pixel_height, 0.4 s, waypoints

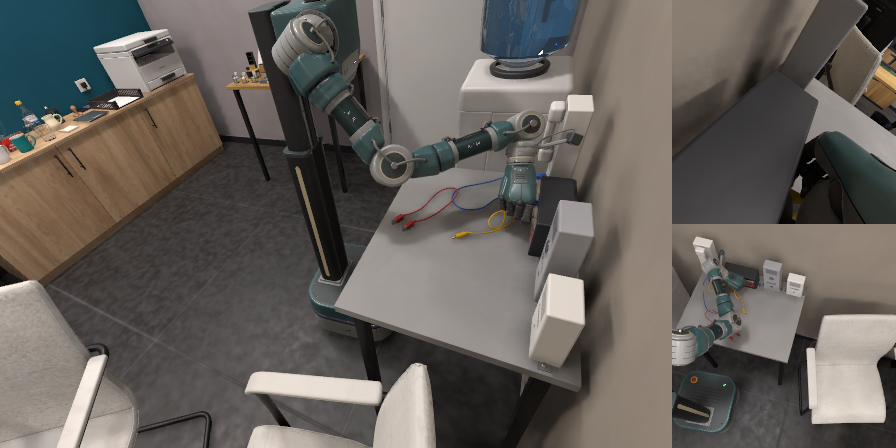R 368 596 627, 10 99 -5, -41 0 -91, 0, tips 17 37 105, 19 56 108, 6 45 63, -10 43 55, -22 42 50. Base. Camera 624, -11 64 76, 99 17 0

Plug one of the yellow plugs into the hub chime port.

R530218030498502496501t504521486i505478483m500500500r500500500l500500500 B500500500
